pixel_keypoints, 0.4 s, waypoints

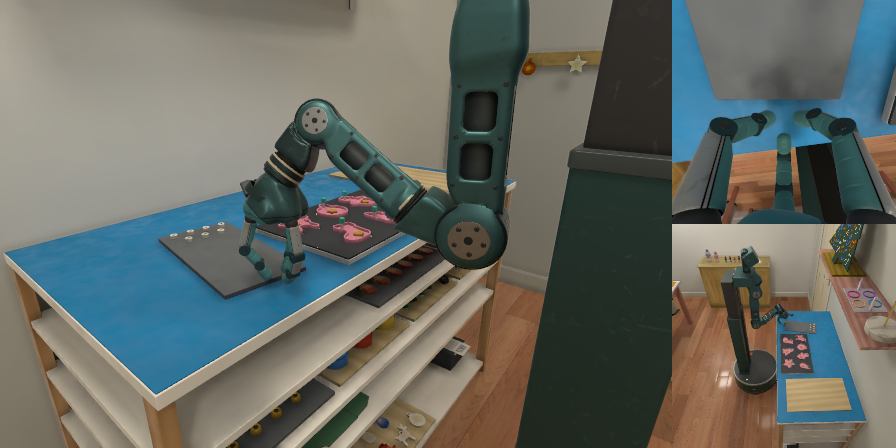R -92 76 667, 1 94 34, 98 -6 16, 25, tips 0 -21 153, 19 11 153, -18 10 153. Base. Camera 1115, -1 -94 -34

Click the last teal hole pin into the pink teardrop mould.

R440479512429583511458579512i500500500m500500500 B500500500
